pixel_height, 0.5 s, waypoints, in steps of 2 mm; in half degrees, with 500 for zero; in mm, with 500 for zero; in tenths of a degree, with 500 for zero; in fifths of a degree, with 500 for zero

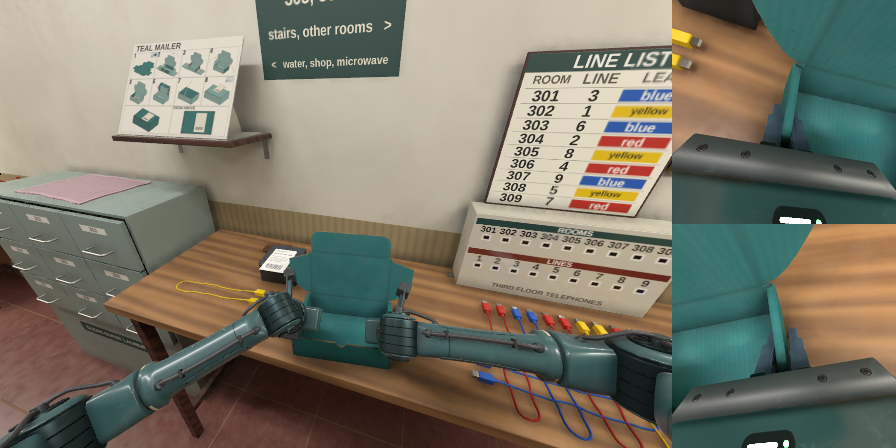R 129 493 406, 13 74 66, 99 -4 -15, 15. L -79 493 444, 10 76 64, 99 1 -16, 9. Base. Head 0 27. Camera 1338, 0 45 89, 100 0 0

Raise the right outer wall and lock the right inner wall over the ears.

R389335412500500498500 L303319419501501501491 B500500500 E499501
